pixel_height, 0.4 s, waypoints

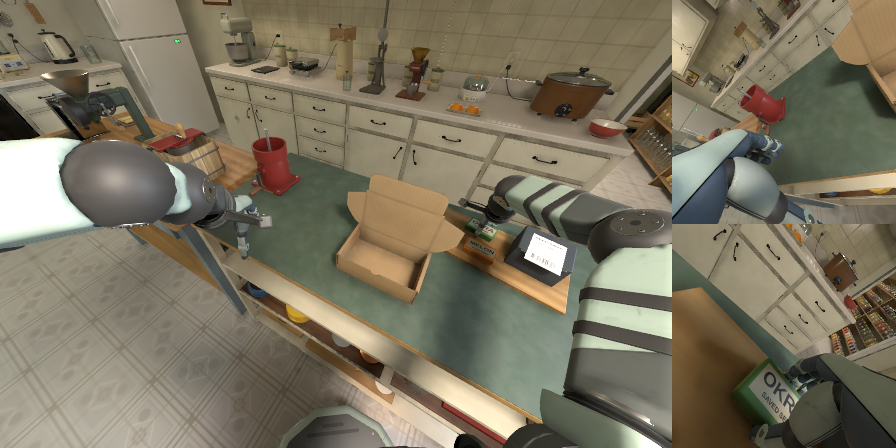R 477 523 496, 0 100 1, 72 0 70, 51, tips 13 8 105, 18 71 105, 3 71 105, -11 71 102. L -167 335 297, 1 100 0, 8 0 -100, 81, tips 13 10 103, 18 -89 104, 3 -90 105, -11 -90 102. Base. Camera 547, 1 72 70, 100 -1 0

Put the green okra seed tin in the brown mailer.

R496216096500500500485t501517498i500491499m500494499r500497500 L249233212 B500500500
